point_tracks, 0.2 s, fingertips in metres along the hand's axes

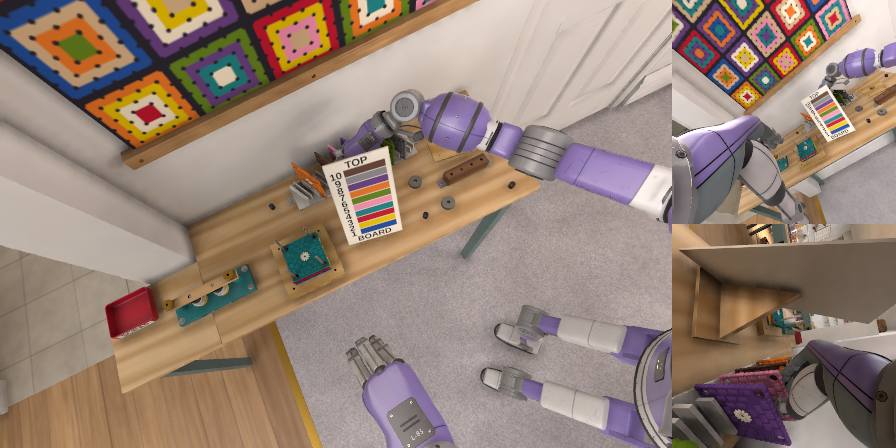R 24 -177 942, -44 -1 90, -58 76 -28, 11, tips 15 34 124, 24 60 126, 6 60 125, -10 40 66. L 78 212 470, 0 27 96, 52 82 -23, 96, tips 15 12 123, 21 -106 124, 4 -106 125, -13 -107 122. Base. Camera 926, -16 -33 -93
0: (367.6, 148.1, 0.834)
1: (347.3, 152.2, 0.946)
2: (340.5, 160.6, 0.937)
3 thumb: (0.015, 0.034, 0.124)
4 index: (0.024, 0.060, 0.126)
5 middle: (0.006, 0.060, 0.125)
6 ring: (-0.010, 0.040, 0.066)
10: (412.7, 402.4, 0.355)
11: (418.5, 424.1, 0.457)
12: (370.1, 343.1, 0.484)
13 thumb: (0.015, 0.012, 0.123)
14 index: (0.021, -0.106, 0.124)
15 middle: (0.004, -0.106, 0.125)
16 ring: (-0.013, -0.107, 0.122)
base: (0.000, 0.000, 0.000)

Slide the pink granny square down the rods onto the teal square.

0: (367.6, 147.9, 0.834)
1: (346.3, 153.3, 0.945)
2: (341.6, 159.1, 0.938)
3 thumb: (0.015, 0.039, 0.124)
4 index: (0.024, 0.054, 0.126)
5 middle: (0.006, 0.056, 0.125)
6 ring: (-0.010, 0.040, 0.065)
10: (412.6, 402.4, 0.355)
11: (418.5, 424.1, 0.457)
12: (370.1, 343.1, 0.484)
